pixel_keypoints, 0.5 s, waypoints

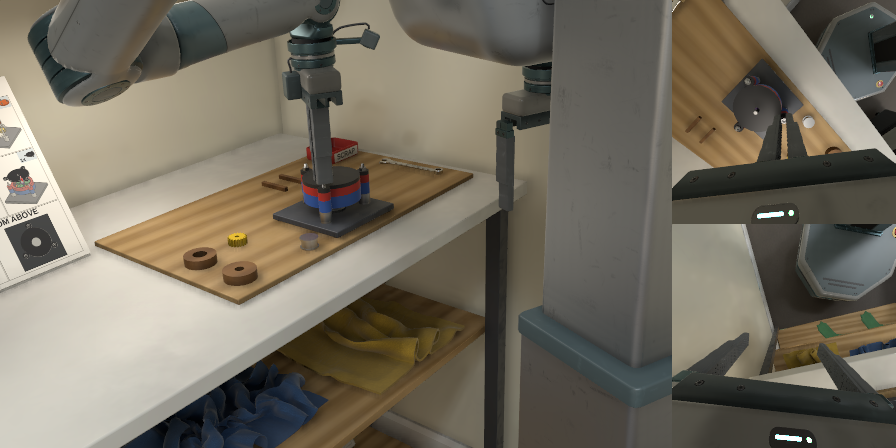R 325 -50 1230, 7 92 39, -89 23 -39, 128. L -20 -76 1176, 7 92 39, 25 36 -90, 9. Base. Camera 486, -7 -92 -39

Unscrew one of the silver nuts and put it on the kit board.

R706341500739437500666466500 L500279514503398515510390510 B500500500
